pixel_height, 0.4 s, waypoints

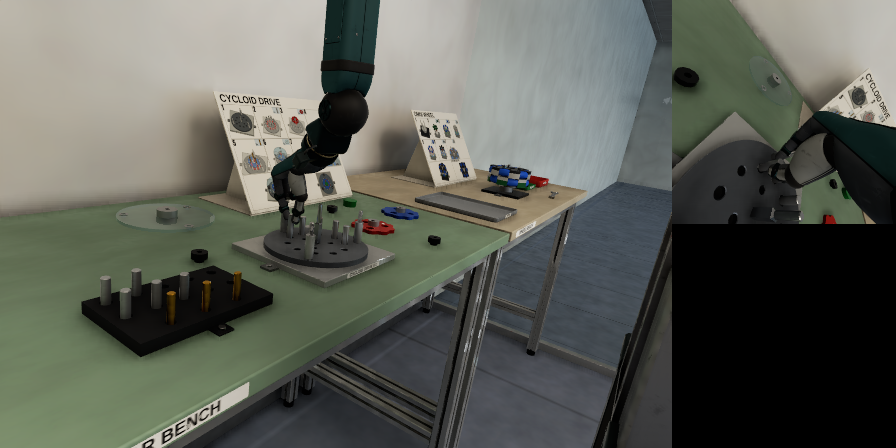R -58 230 840, 9 98 15, -73 -4 68, 2, tips 16 34 124, 16 57 125, 7 44 66. Base. Camera 297, 3 27 96, 99 -12 0

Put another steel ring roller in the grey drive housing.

R290218058500500500498t501504499i501496499m500500500
